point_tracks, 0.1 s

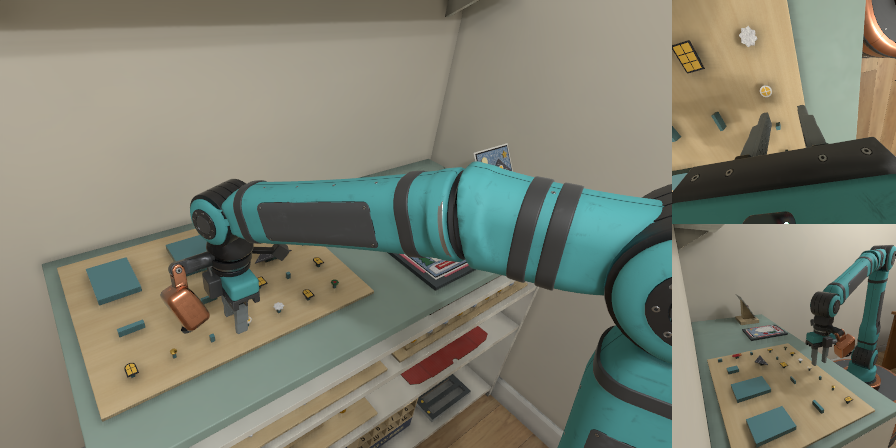R -181 168 762, -7 83 55, 58 48 -66, 38. Camera 1417, 8 -83 -55
0: (230.1, 264.5, 0.696)
1: (227.9, 306.6, 0.781)
2: (241.6, 326.7, 0.743)

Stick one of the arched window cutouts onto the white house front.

0: (184.7, 277.2, 0.664)
1: (187.0, 319.8, 0.749)
2: (199.2, 341.6, 0.711)
